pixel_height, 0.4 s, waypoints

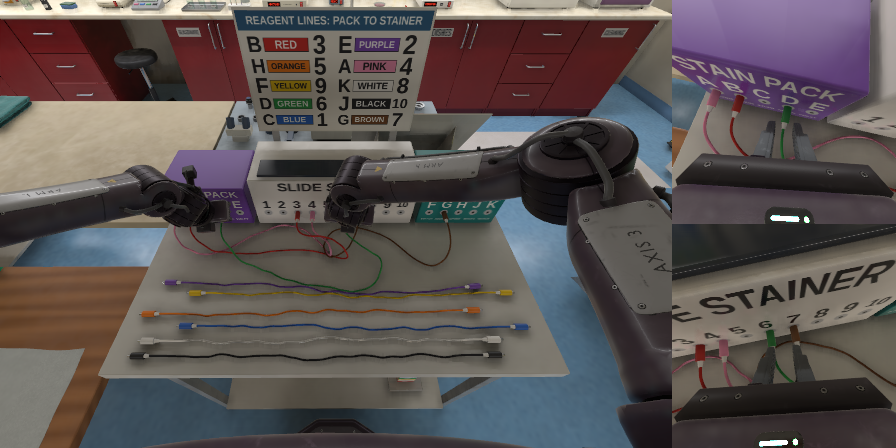R 37 578 500, 5 82 57, 99 2 -11, 24. L -314 581 503, -8 82 57, 99 -1 15, 24. Base. Head 0 50. Camera 662, 0 77 64, 100 0 0

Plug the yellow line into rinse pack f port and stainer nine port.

R388232085500548499500 L213232084499453501500 B500500500 E501500
